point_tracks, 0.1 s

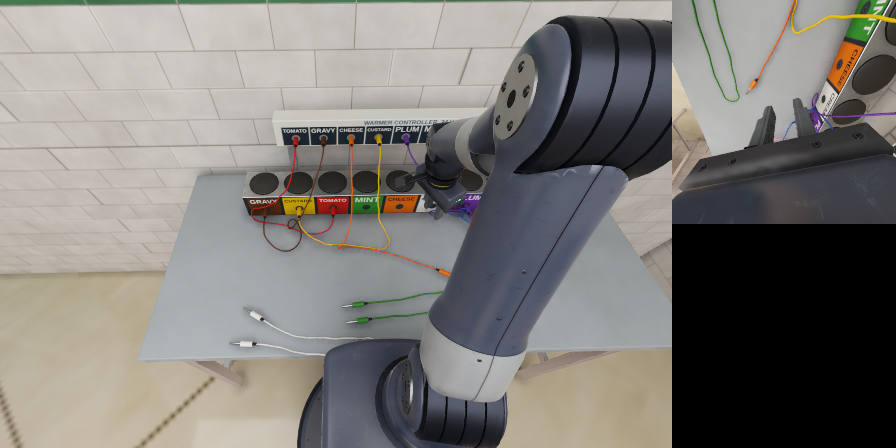R 236 -36 730, 15 49 86, -47 -73 50, 28. Base. Head 0 55. Camera 1571, 0 -57 -82
0: (440.2, 177.3, 0.627)
1: (439.0, 215.3, 0.718)
2: (426.5, 201.3, 0.742)
base: (0.000, 0.000, 0.000)
head: (0.001, 0.959)

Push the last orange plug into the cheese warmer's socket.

0: (460.7, 195.8, 0.633)
1: (455.3, 234.3, 0.719)
2: (447.3, 218.2, 0.746)
